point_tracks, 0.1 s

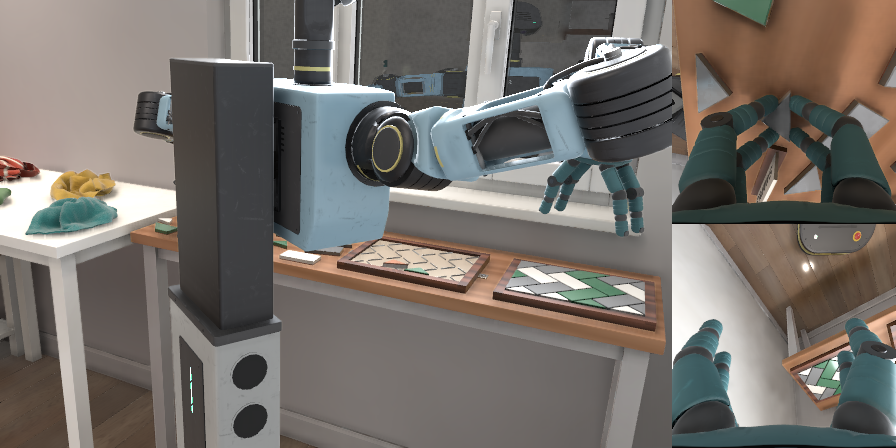R 380 -15 907, -3 96 28, -54 -25 81, 112, tips 19 -66 131, 19 66 131, -19 66 131, -19 -66 131. L -355 1 1672, -2 96 28, 16 -27 95, 8, tips 18 12 130, 19 -13 131, -19 -12 130, -19 13 130. Base. Camera 506, 3 -96 -28
0: (600.8, 133.1, 0.873)
1: (629.3, 224.4, 0.854)
2: (552.3, 203.3, 0.960)
3: (0.019, -0.066, 0.131)
4: (0.019, 0.066, 0.131)
5: (-0.019, 0.066, 0.131)
6: (-0.019, -0.066, 0.131)
10: (205.1, 180.9, 1.639)
11: (208.5, 222.0, 1.686)
12: (204.8, 224.8, 1.659)
13: (0.018, 0.012, 0.130)
14: (0.019, -0.013, 0.131)
15: (-0.019, -0.012, 0.130)
16: (-0.019, 0.013, 0.130)
base: (0.000, 0.000, 0.000)

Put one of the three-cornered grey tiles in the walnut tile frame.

0: (600.9, 133.1, 0.873)
1: (629.2, 224.5, 0.853)
2: (552.3, 203.3, 0.959)
10: (204.9, 174.5, 1.634)
11: (207.7, 216.3, 1.676)
12: (205.1, 218.2, 1.657)
13: (0.018, 0.005, 0.128)
14: (0.019, -0.002, 0.126)
15: (-0.019, -0.002, 0.126)
16: (-0.019, 0.002, 0.126)
